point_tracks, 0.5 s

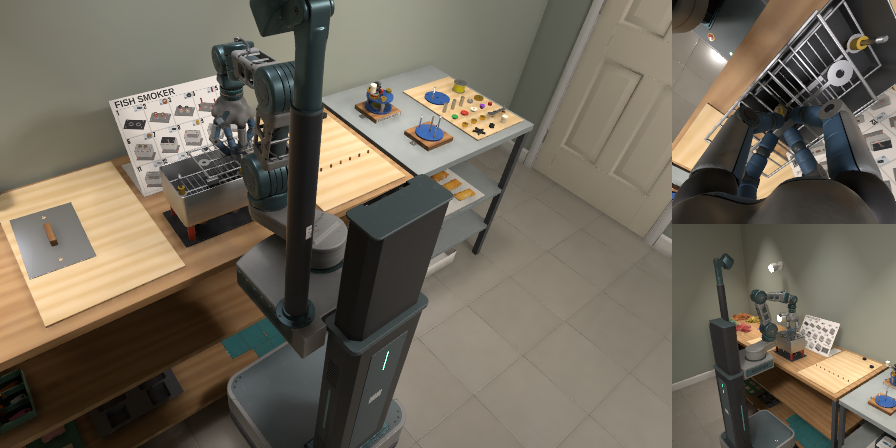R -284 -217 1401, -9 73 68, -59 -58 55, 6, tips 0 -12 157, 25 0 156, 0 13 157, -24 0 156. Base. Camera 1063, 9 -73 -68
0: (231.7, 108.0, 1.320)
1: (236.2, 148.2, 1.394)
2: (231.8, 143.6, 1.408)
3: (0.000, -0.012, 0.157)
4: (0.025, 0.000, 0.156)
5: (0.000, 0.013, 0.157)
6: (-0.024, 0.000, 0.156)
base: (0.000, 0.000, 0.000)

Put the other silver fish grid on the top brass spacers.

0: (206.6, 114.7, 1.301)
1: (211.6, 154.6, 1.376)
2: (208.4, 150.9, 1.388)
3: (0.000, 0.004, 0.147)
4: (0.001, -0.001, 0.143)
5: (0.000, -0.012, 0.140)
6: (0.000, -0.001, 0.144)
